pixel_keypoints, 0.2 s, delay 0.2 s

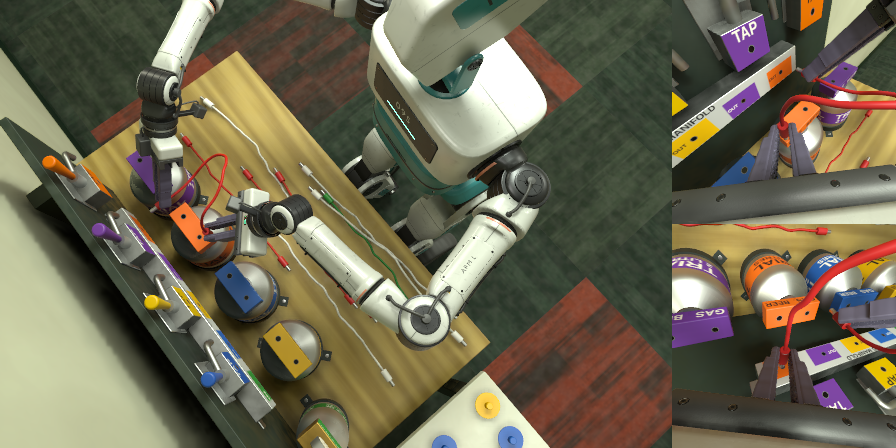R -376 -55 1103, -17 78 61, 54 59 -60, 15. L -270 18 1102, -73 14 67, 2 -97 22, 16. Base. Camera 1354, 0 -23 -97

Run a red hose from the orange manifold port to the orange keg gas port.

R324412514324476508327484517 L396494521361503512361517515 B500500500
